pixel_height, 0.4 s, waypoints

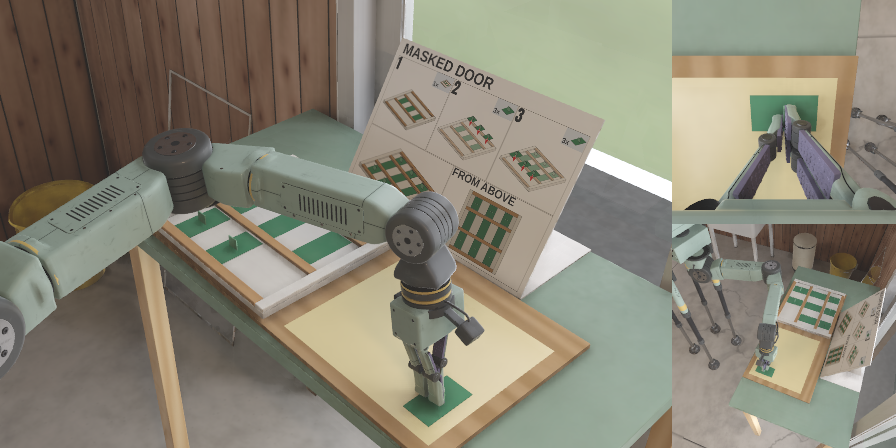R 123 825 788, 10 99 -11, -76 0 -65, 1. Camera 854, 0 58 82, 100 1 0

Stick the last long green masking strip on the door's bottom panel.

R431385028505500486499
